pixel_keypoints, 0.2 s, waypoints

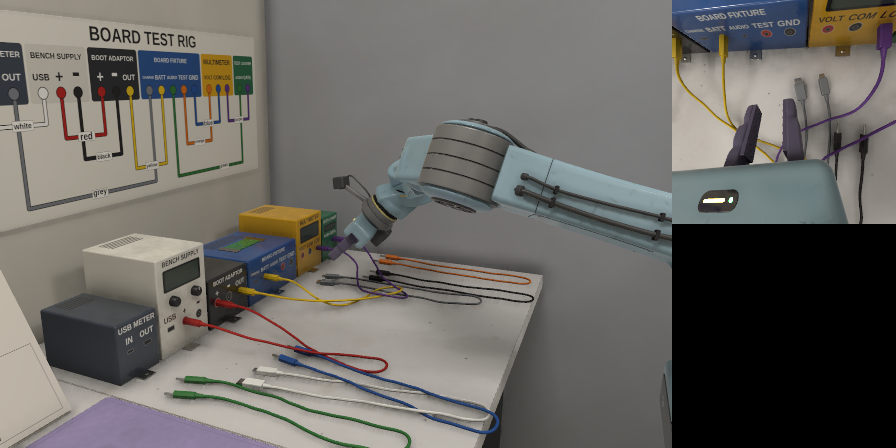R 8 46 1102, -68 64 35, 26 -24 94, 27. Base. Camera 393, 0 -97 -24

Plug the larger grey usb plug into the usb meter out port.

R562472522515538518519529518 B500500500
